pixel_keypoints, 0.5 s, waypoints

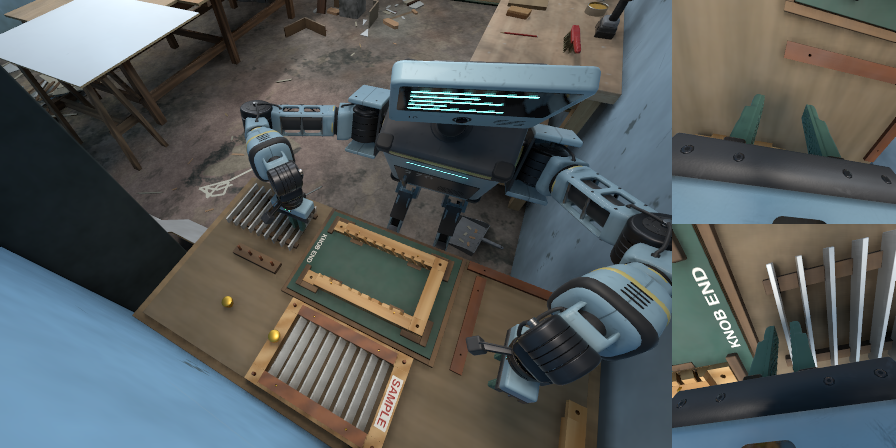R -112 4 909, 6 55 83, -88 -35 30, 16. L 319 289 589, 6 56 83, 47 -75 47, 45. Base. Camera 1675, -6 -55 -83

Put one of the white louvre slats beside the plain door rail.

R456472521468509520458503519 B500500500
